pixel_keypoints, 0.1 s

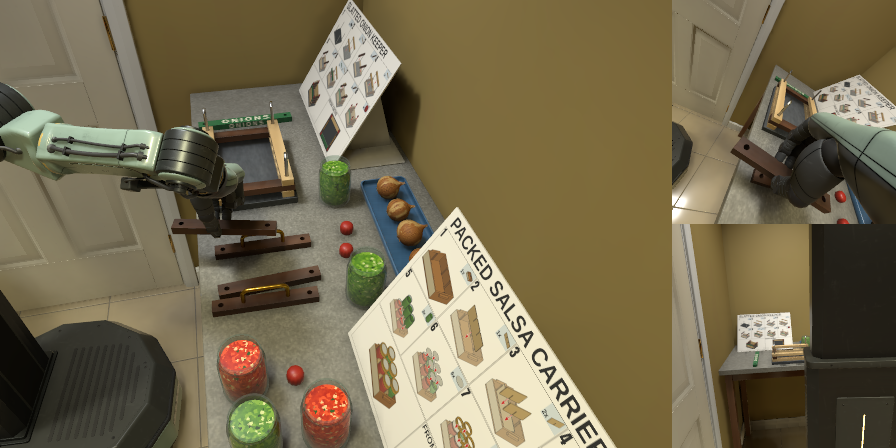R -218 -3 894, -2 73 68, 3 -68 73, 20, tips 20 38 148, 30 76 150, 9 77 149, -14 52 68. Base. Camera 711, 2 -73 -68

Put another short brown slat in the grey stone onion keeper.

R376371505383459511387447498t503529489i498484495m499487495r500500500
